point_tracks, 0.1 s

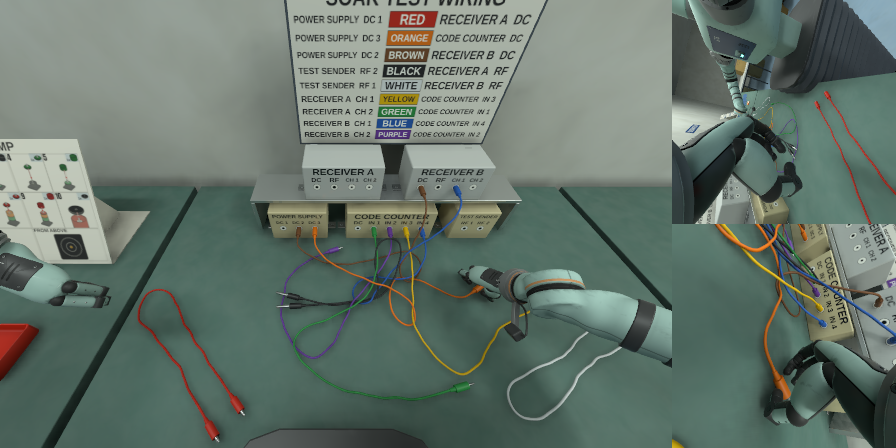R 333 152 611, 27 49 83, -60 -58 54, 13, tips 14 21 91, 14 58 92, 5 36 62. L -352 105 383, 12 40 91, -94 -25 24, 8, tips 15 -25 90, 14 -55 92, 5 -36 62. Base. Head 0 39. Camera 553, 0 -68 -73
0: (485.9, 270.0, 0.512)
1: (481.6, 292.3, 0.602)
2: (469.0, 282.3, 0.620)
3: (0.014, 0.021, 0.091)
4: (0.014, 0.058, 0.092)
5: (0.005, 0.036, 0.062)
10: (-10.2, 277.0, 0.274)
11: (91.1, 291.0, 0.386)
12: (104.8, 297.0, 0.380)
13: (0.015, -0.025, 0.090)
14: (0.014, -0.055, 0.092)
15: (0.005, -0.036, 0.062)
base: (0.000, 0.000, 0.000)
head: (0.000, 0.681)

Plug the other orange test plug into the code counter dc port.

0: (485.7, 270.2, 0.512)
1: (481.6, 292.8, 0.602)
2: (469.1, 282.7, 0.620)
3: (0.014, 0.022, 0.091)
4: (0.014, 0.056, 0.092)
10: (-10.3, 277.0, 0.274)
11: (91.1, 290.9, 0.387)
12: (105.0, 296.9, 0.380)
13: (0.014, -0.025, 0.090)
14: (0.014, -0.054, 0.092)
15: (0.005, -0.037, 0.062)
